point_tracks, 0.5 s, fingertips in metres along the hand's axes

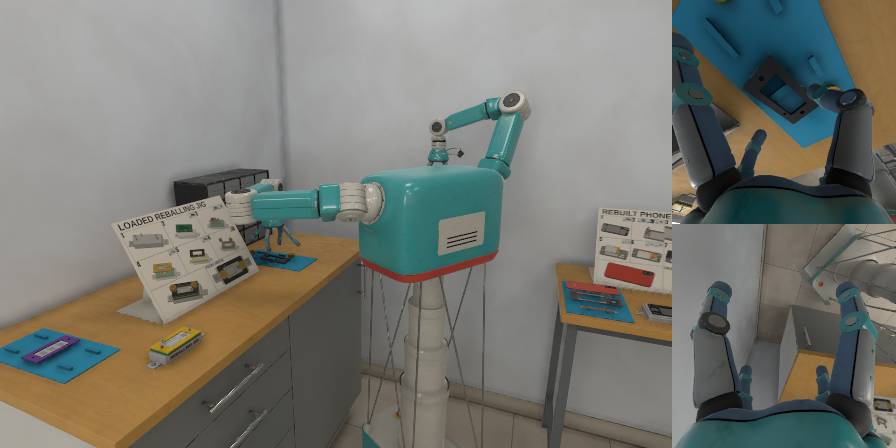R 421 -185 1717, 2 97 26, -85 15 -51, 126, tips 0 -73 123, 72 0 123, 0 72 123, -72 0 123. L -229 79 1535, 1 97 25, 31 -24 92, 68, tips 0 41 123, 96 0 108, 0 -40 123, -96 0 109. Base. Camera 536, -2 -97 -26
0: (437.6, 149.4, 1.686)
1: (448.7, 176.9, 1.754)
2: (423.2, 180.3, 1.680)
3 thumb: (0.000, -0.073, 0.123)
4 index: (0.072, 0.000, 0.123)
5 middle: (0.000, 0.072, 0.123)
6 ring: (-0.072, 0.000, 0.123)
10: (271.7, 212.8, 1.505)
11: (278.6, 240.9, 1.575)
12: (268.0, 247.7, 1.495)
13 thumb: (0.000, 0.041, 0.123)
14 index: (0.096, 0.000, 0.108)
15 middle: (0.000, -0.040, 0.123)
16 ring: (-0.096, 0.000, 0.109)
base: (0.000, 0.000, 0.000)

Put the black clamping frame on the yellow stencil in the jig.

10: (272.6, 221.8, 1.512)
11: (279.5, 249.3, 1.582)
12: (268.7, 256.6, 1.501)
15 middle: (0.000, -0.041, 0.123)
16 ring: (-0.095, 0.000, 0.109)
